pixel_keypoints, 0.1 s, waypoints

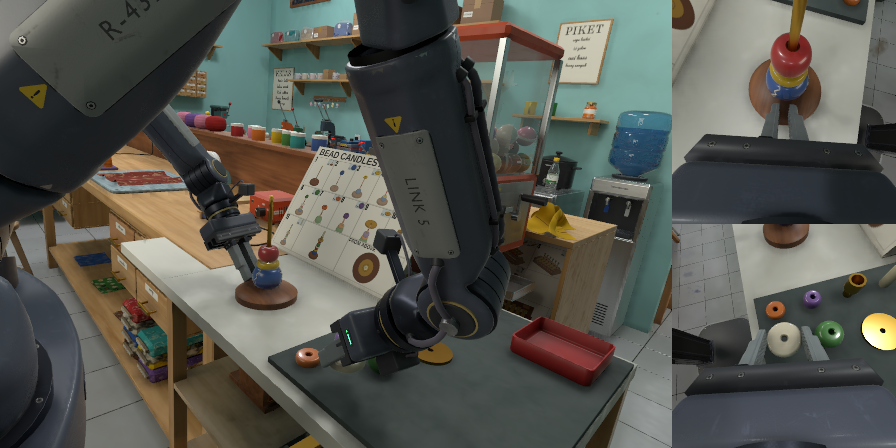R 14 164 530, -44 49 75, 85 -6 53, 50. L -170 98 824, 45 88 -16, -59 16 -79, 13. Base. Camera 355, 9 -96 -26

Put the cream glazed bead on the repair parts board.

R561685505489732507531712501 L390498501409580505419575499 B500501500
